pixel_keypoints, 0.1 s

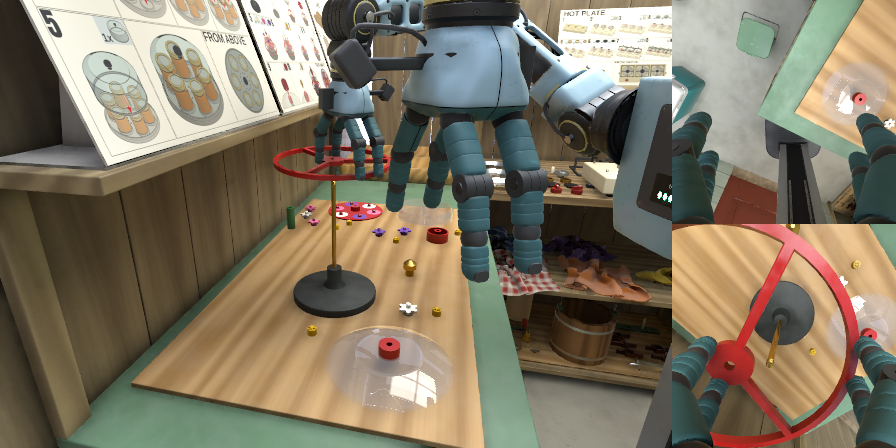R 18 -105 703, -2 92 39, 56 34 -76, 108, tips 20 -61 131, 19 63 131, -19 62 130, -19 -58 131. L 87 -3 314, 1 93 36, -25 -35 91, 112, tips 19 66 131, 19 -66 131, -19 -66 131, -19 66 131. Base. Camera 427, -1 -93 -36

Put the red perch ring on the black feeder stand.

R512308462492409460530433467t498520503i502471504m502470503r502525502 L628240500576457500664547501
